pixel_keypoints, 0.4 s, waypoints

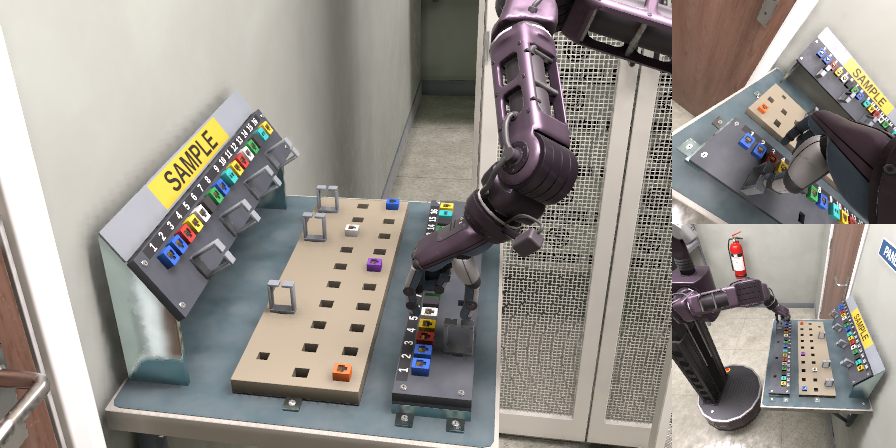R 121 98 890, 5 88 47, -98 -5 20, 28, tips 13 11 105, 13 68 106, 6 36 61, -8 34 52, -18 33 47. Base. Camera 597, -5 -88 -47

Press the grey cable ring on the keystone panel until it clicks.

R598509513616645513578642511t500500500i500500500m500500501r501499502l500499502 B500500500
